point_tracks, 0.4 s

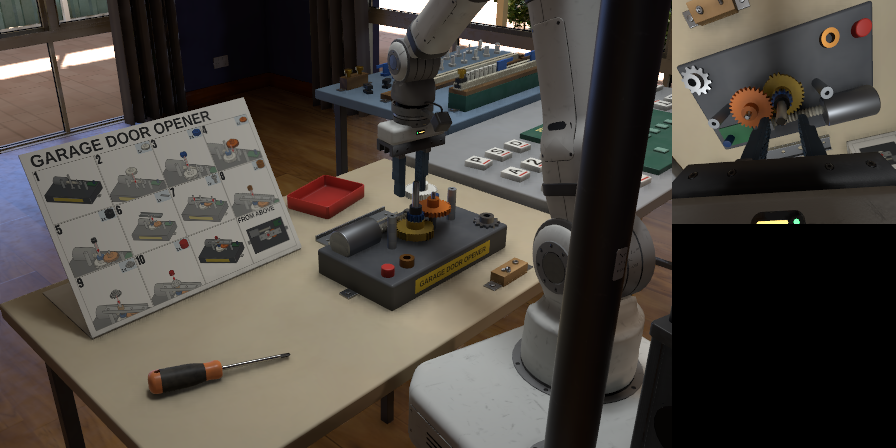R 129 -66 1275, 2 89 45, -85 25 -46, 34. Base. Camera 645, -3 -90 -44
0: (411.0, 119.6, 1.221)
1: (421.1, 181.9, 1.287)
2: (396.4, 188.8, 1.262)
base: (0.000, 0.000, 0.000)

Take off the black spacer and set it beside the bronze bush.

0: (416.6, 137.5, 1.222)
1: (421.3, 199.6, 1.286)
2: (407.6, 205.7, 1.264)
